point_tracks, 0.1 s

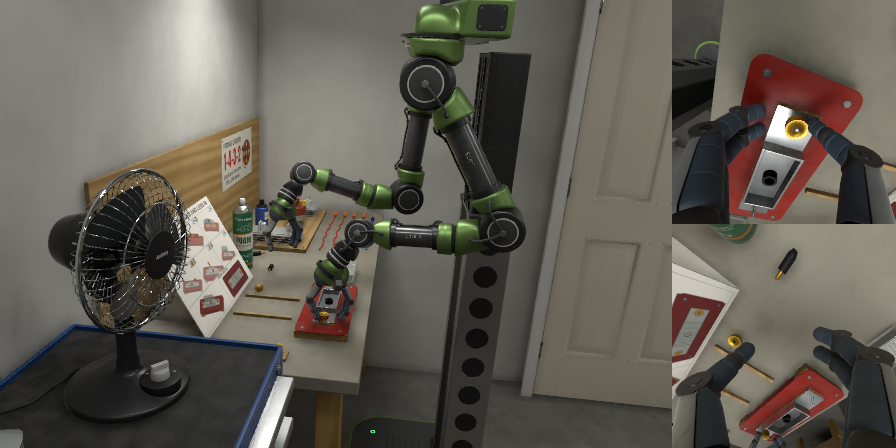R -171 66 1711, -4 95 29, 79 -15 60, 64, tips 0 -41 145, 12 40 147, -12 40 147. L -17 238 1418, -5 95 30, -99 0 -15, 44, tips 0 33 146, 12 -28 147, -12 -28 147. Base. Camera 700, 4 -95 -30
0: (282.0, 207.5, 1.676)
1: (270.2, 246.0, 1.686)
2: (292.6, 241.4, 1.736)
3: (0.000, -0.041, 0.145)
4: (0.012, 0.040, 0.147)
5: (-0.012, 0.040, 0.147)
10: (330.7, 270.8, 1.382)
11: (316.7, 313.2, 1.413)
12: (340.7, 312.6, 1.423)
13: (0.000, 0.033, 0.146)
14: (0.012, -0.028, 0.147)
15: (-0.012, -0.028, 0.147)
base: (0.000, 0.000, 0.000)

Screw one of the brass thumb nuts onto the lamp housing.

0: (282.1, 207.4, 1.676)
1: (270.2, 246.0, 1.686)
2: (292.7, 241.4, 1.737)
3: (0.000, -0.042, 0.145)
5: (-0.012, 0.041, 0.147)
10: (330.2, 269.6, 1.389)
11: (319.1, 311.6, 1.422)
12: (337.4, 311.2, 1.429)
13: (0.000, 0.027, 0.145)
15: (-0.012, -0.027, 0.147)
